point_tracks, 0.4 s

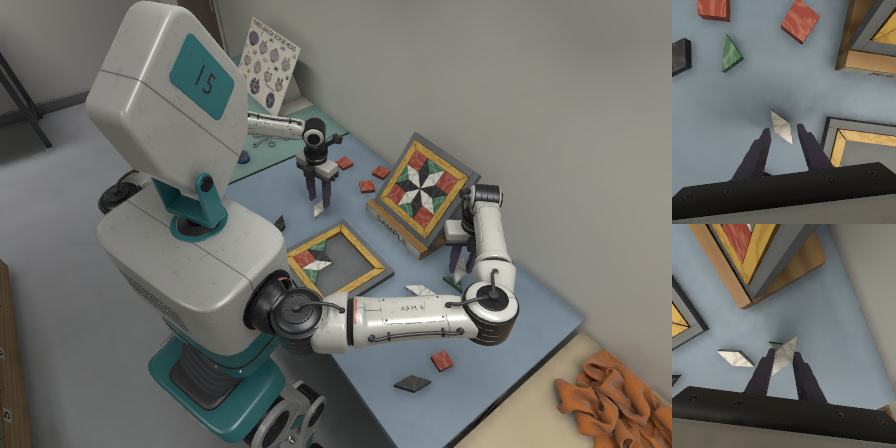R 335 117 1043, 4 67 74, 100 1 -6, 33. L -53 -78 1254, 2 67 74, 78 45 -44, 48. Camera 927, -2 -67 -74
0: (469.4, 237.8, 0.954)
1: (449.4, 266.2, 1.044)
2: (469.6, 266.5, 1.041)
10: (316.4, 170.2, 1.166)
11: (326.6, 203.5, 1.239)
12: (310.6, 194.5, 1.269)

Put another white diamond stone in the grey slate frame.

0: (427.9, 242.1, 0.947)
1: (412.1, 268.4, 1.041)
2: (429.7, 273.3, 1.030)
10: (315.9, 171.5, 1.171)
11: (326.1, 204.5, 1.245)
12: (310.2, 195.5, 1.275)
